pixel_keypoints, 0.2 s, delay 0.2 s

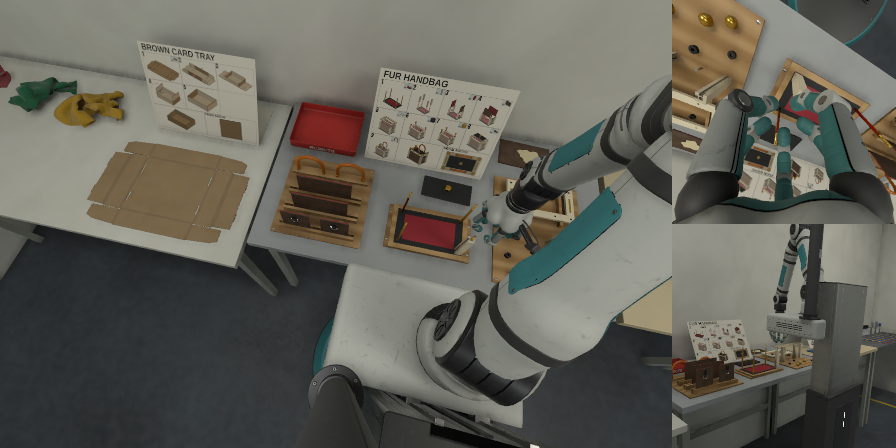R 410 12 817, 3 40 92, -77 -58 28, 34, tips 0 -25 147, 24 -8 146, 14 21 146, -14 20 146, -24 -7 146. Base. Camera 938, 0 -39 -92

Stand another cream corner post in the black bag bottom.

R690470514670516506662485517t500500499i500500500m501500500r500500500l500500500
